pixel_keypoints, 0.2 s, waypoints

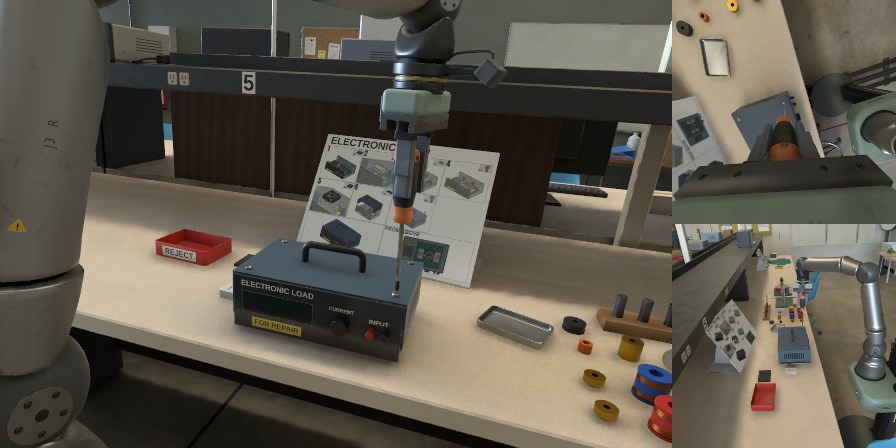R 97 -51 585, -5 95 31, -54 23 -81, 32. Base. Camera 388, 6 -95 -30

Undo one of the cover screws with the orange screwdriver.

R579300501585442468554440535 B501500500
